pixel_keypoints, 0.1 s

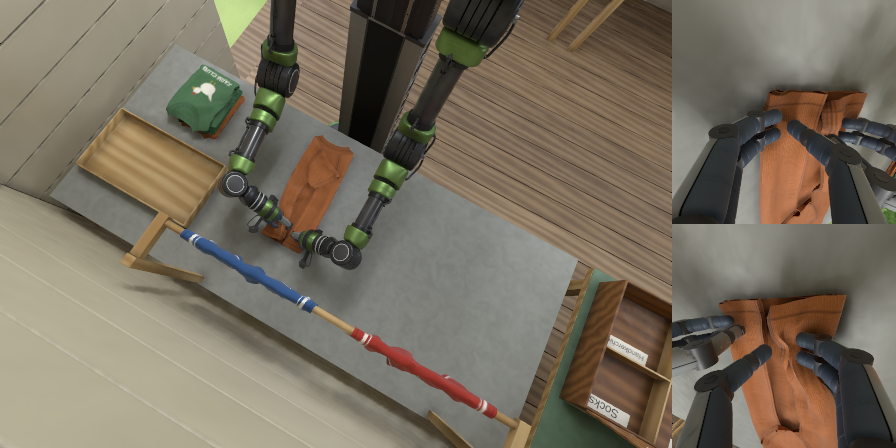R -181 2 1146, 24 40 89, -85 -36 39, 26, tips 0 -22 146, 12 21 146, -12 21 146. L -117 59 1149, -40 4 92, -79 -53 -32, 5, tips 0 12 146, 12 -11 147, -12 -10 147. Base. Camera 1157, 5 -24 -97

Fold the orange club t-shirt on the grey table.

R429478502451505499443500497t500499500i500500500m500500500 L476526501460521500469529503t500500500i500498501m500498501 B500500500
